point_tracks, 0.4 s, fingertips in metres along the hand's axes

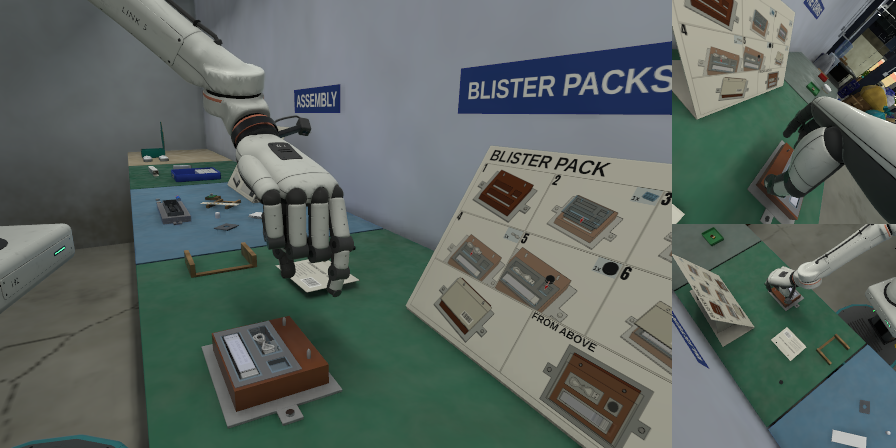R -36 67 567, 4 98 18, 65 11 -75, 55, tips 21 14 177, 21 118 178, 9 62 105, -14 57 94, -31 55 85. Camera 321, 0 -97 -26
0: (303.9, 184.1, 0.545)
1: (293.1, 266.6, 0.595)
2: (326.2, 277.5, 0.539)
3 thumb: (0.021, 0.014, 0.177)
4 index: (0.021, 0.118, 0.178)
5 middle: (0.009, 0.062, 0.105)
6 ring: (-0.014, 0.057, 0.094)
7 little: (-0.031, 0.055, 0.085)

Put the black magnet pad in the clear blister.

0: (320.9, 175.4, 0.640)
1: (311.1, 248.6, 0.678)
2: (335.9, 253.1, 0.646)
3 thumb: (0.022, 0.029, 0.161)
4 index: (0.023, 0.099, 0.156)
6 ring: (-0.015, 0.057, 0.094)
7 little: (-0.030, 0.055, 0.085)
